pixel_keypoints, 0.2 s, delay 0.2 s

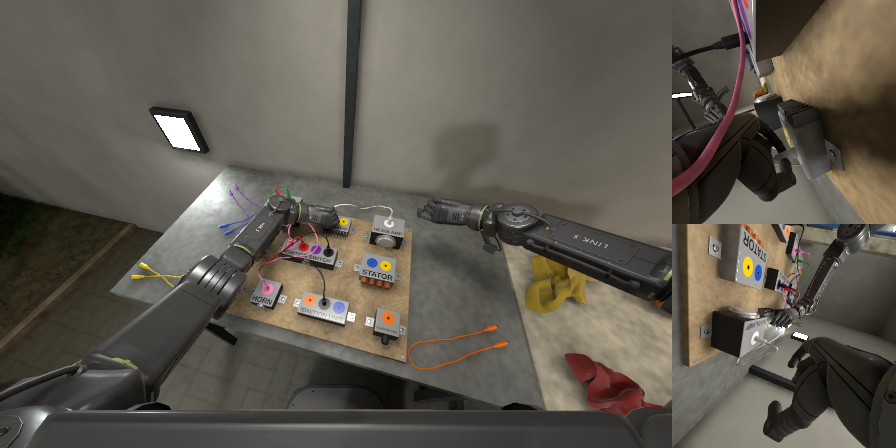R 270 -42 631, -6 -34 94, -100 5 -4, 32, tips 13 9 91, 13 70 91, 6 36 62, -8 34 55, -18 33 50. L -8 -30 778, 50 -24 83, -82 -44 37, 1, tips 14 -30 90, 15 -49 92, 5 -38 52, -9 -36 46, -18 -35 42. Base. Head 0 50. Camera 622, 0 -64 -77

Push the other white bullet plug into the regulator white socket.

R617498500604475501584477500t500500500i500500500m500501499l500500500 L477497496495483494498485499t501496498i501506497m500500500r500500500l500500500 B500500500 E499500
